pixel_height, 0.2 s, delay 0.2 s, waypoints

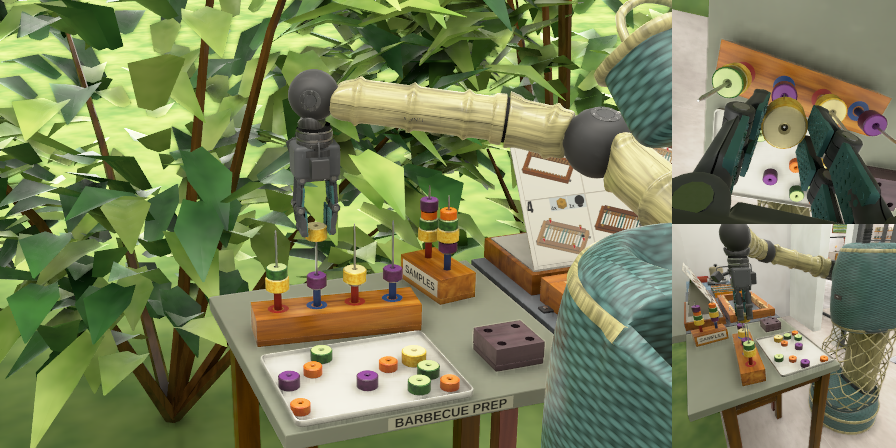R -44 674 1816, 0 100 0, 97 0 23, 37. Camera 891, 0 35 94, 100 1 0

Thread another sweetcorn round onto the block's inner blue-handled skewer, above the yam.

R315233193499500499497
